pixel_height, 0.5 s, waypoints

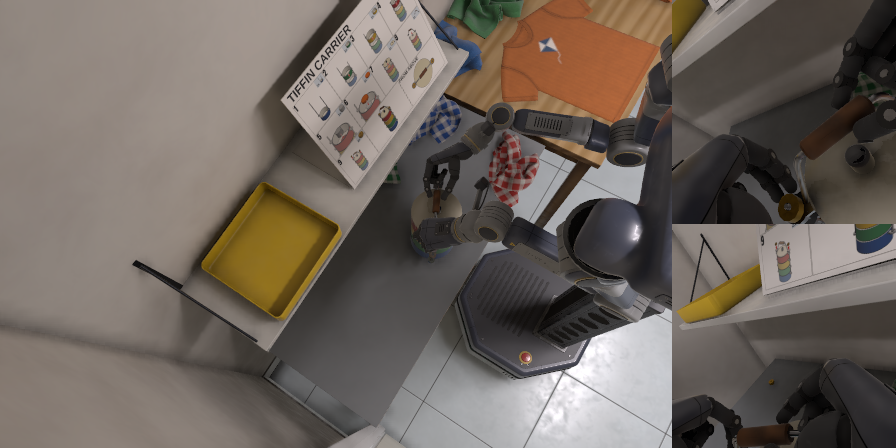R 101 1182 501, -22 44 -87, -97 -1 24, 9, tips 15 29 125, 15 64 125, 6 43 74, -10 40 66, -21 39 60. L 92 1229 399, 1 100 0, 98 -1 -18, 26, tips 15 -26 124, 24 -68 125, 6 -67 125, -10 -41 64, -21 -40 57. Base. Camera 1484, -12 93 34, 99 13 0

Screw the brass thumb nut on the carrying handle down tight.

R436192301500500500501t500501500i500500500m500500500r500500500l500500499 L434236255500416500501t500500500i500501500m500499500r500501501l500501502
